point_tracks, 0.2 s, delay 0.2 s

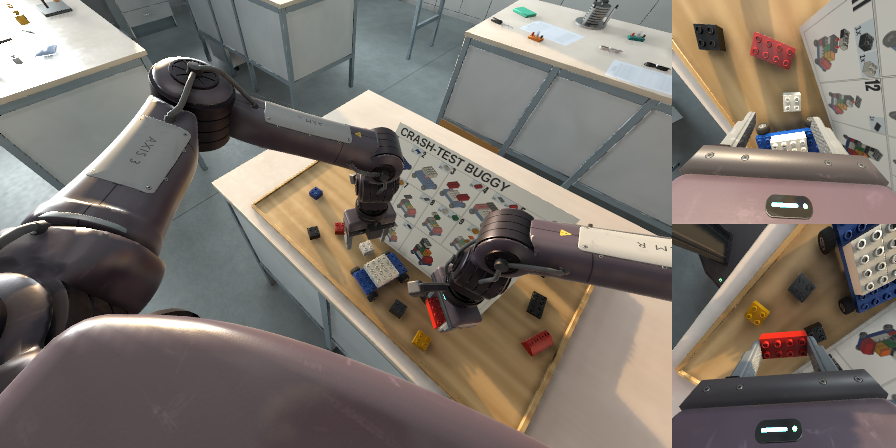R 228 193 595, 0 57 82, -12 -82 56, 63. L 76 42 697, 0 56 83, 97 -22 15, 80. Base. Head 21 55. Camera 685, 0 -56 -83
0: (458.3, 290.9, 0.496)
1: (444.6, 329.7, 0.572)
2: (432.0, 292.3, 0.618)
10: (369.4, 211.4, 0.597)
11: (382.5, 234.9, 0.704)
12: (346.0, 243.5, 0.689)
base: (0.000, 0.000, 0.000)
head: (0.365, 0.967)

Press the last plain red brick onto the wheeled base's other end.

0: (428.9, 249.1, 0.530)
1: (421.7, 287.5, 0.611)
2: (407.3, 260.8, 0.649)
10: (350.2, 191.5, 0.643)
11: (366.4, 219.4, 0.743)
12: (330.4, 220.9, 0.741)
head: (0.364, 0.967)
